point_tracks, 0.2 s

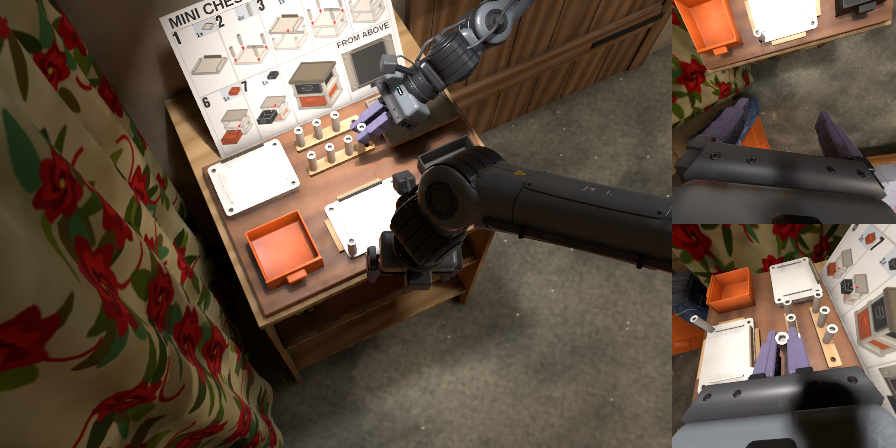R 47 -168 1189, -72 53 44, -37 -84 40, 15. L 105 67 941, 0 30 95, 100 -1 1, 94. Base. Camera 1887, -7 -41 -91
0: (411.7, 89.6, 1.136)
1: (364.3, 138.1, 1.182)
2: (356.9, 123.1, 1.196)
10: (418.0, 247.2, 0.827)
11: (447.4, 269.0, 0.941)
12: (368.2, 270.2, 0.941)
base: (0.000, 0.000, 0.000)

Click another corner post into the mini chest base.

0: (401.6, 111.3, 1.121)
1: (354.1, 158.8, 1.167)
2: (349.2, 150.2, 1.175)
10: (417.6, 247.4, 0.826)
11: (447.0, 269.1, 0.941)
12: (367.8, 270.3, 0.940)
